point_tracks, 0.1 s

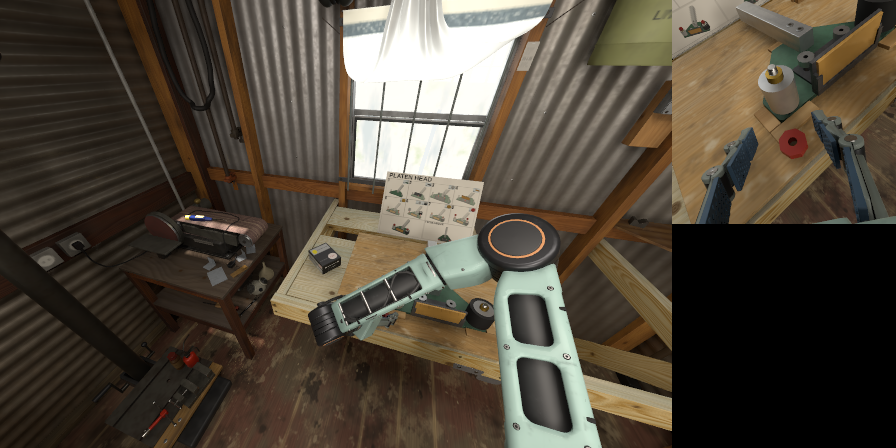R 140 257 683, 56 19 81, 69 43 -58, 69. Base. Camera 689, 0 -81 -58
0: (362.7, 312.4, 0.586)
1: (369.4, 298.1, 0.709)
2: (393.2, 317.2, 0.657)
base: (0.000, 0.000, 0.000)

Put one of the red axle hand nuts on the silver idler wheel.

0: (361.7, 314.1, 0.586)
1: (368.9, 299.6, 0.709)
2: (392.5, 319.0, 0.656)
